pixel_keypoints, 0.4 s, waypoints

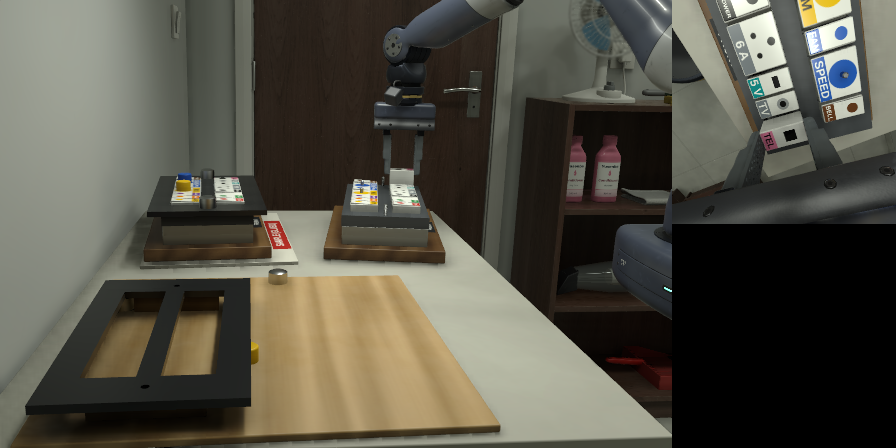R 124 -106 1305, -2 97 23, -100 -3 4, 44. Base. Camera 308, 2 -97 -23

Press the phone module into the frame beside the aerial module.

R566339504578435504550433504 B500500500
